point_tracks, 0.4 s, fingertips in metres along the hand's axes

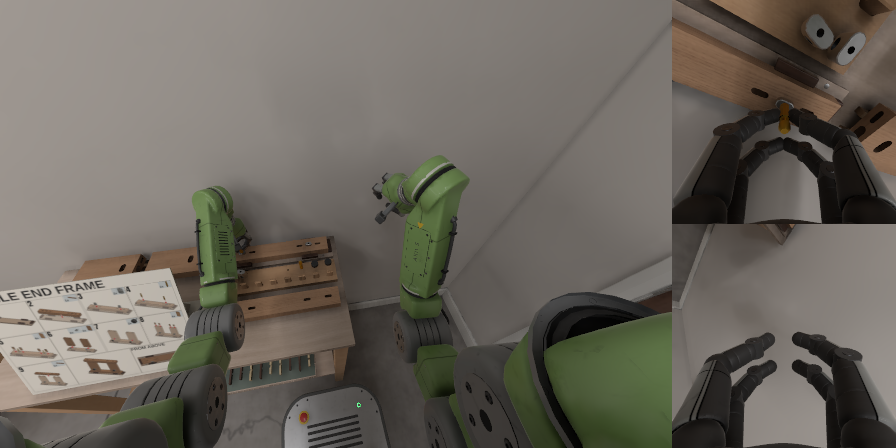R 145 -76 613, -6 -6 100, -72 -69 -9, 18, tips 18 -17 146, 18 17 146, -18 17 147, -18 -17 147. L -349 73 797, -12 51 85, -83 42 -36, 5, tips 19 11 145, 18 -10 146, -18 -5 143, -18 5 143. Base. Camera 1586, 0 -66 -75
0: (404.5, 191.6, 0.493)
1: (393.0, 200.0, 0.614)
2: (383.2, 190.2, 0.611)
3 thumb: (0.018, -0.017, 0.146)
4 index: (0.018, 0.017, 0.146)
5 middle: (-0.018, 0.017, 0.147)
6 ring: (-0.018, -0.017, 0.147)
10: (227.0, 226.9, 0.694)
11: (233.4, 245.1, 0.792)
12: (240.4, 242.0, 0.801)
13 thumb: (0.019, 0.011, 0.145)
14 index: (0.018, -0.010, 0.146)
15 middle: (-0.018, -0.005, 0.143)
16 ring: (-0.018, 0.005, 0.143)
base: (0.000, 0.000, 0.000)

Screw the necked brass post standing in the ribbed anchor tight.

0: (404.5, 191.6, 0.493)
1: (393.0, 200.0, 0.614)
2: (383.1, 190.2, 0.611)
3 thumb: (0.018, -0.017, 0.147)
4 index: (0.018, 0.017, 0.147)
10: (224.3, 227.3, 0.694)
11: (238.9, 242.6, 0.801)
12: (243.6, 244.1, 0.796)
13 thumb: (0.019, -0.011, 0.134)
14 index: (0.018, 0.022, 0.126)
15 middle: (-0.018, 0.020, 0.127)
16 ring: (-0.018, -0.020, 0.127)
